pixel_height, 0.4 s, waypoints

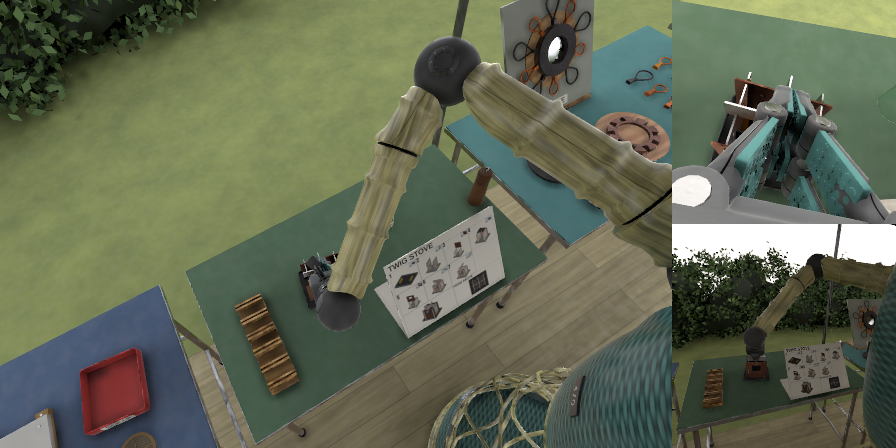R -97 912 435, -21 68 71, 96 0 29, 0. Base. Camera 1042, -6 85 53, 100 7 0

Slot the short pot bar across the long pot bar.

R322268126500500500499
